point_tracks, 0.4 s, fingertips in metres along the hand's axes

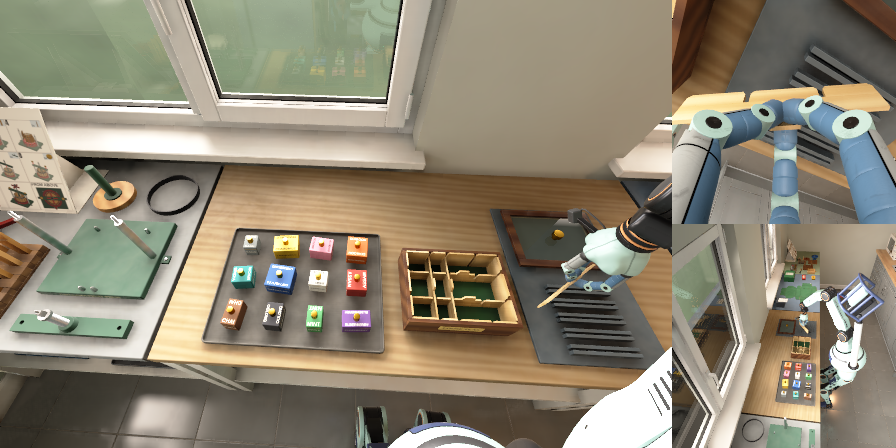R 514 115 622, -1 59 81, 100 4 -2, 0, tips 0 -6 145, 6 2 145, -8 6 146. Base. Head 3 54. Camera 709, 0 -58 -81
0: (619.3, 247.3, 0.525)
1: (569.8, 276.4, 0.622)
2: (579.3, 276.8, 0.621)
3 thumb: (0.000, -0.006, 0.145)
4 index: (0.006, 0.002, 0.145)
5 middle: (-0.008, 0.006, 0.146)
base: (0.000, 0.000, 0.000)
head: (0.051, 0.948)

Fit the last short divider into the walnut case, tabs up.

0: (550.3, 239.5, 0.535)
1: (511.5, 278.3, 0.619)
2: (522.9, 264.5, 0.640)
3 thumb: (0.000, 0.018, 0.128)
4 index: (-0.022, -0.013, 0.119)
5 middle: (0.024, -0.014, 0.118)
